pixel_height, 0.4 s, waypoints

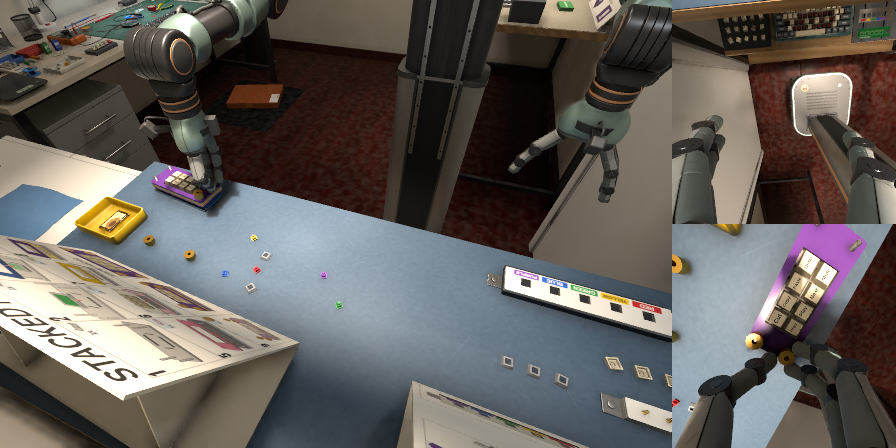R -257 424 502, 0 100 0, -8 0 100, 11, tips 0 -16 145, 12 17 147, -12 7 145. L 389 409 465, 0 100 1, -87 -1 49, 126, tips 0 75 145, 12 -74 147, -12 -74 147. Base. Camera 471, -2 75 67, 100 3 0

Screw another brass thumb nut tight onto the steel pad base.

R210179047500499500510t500498500i500501500m500513502 L558177062 B500500500
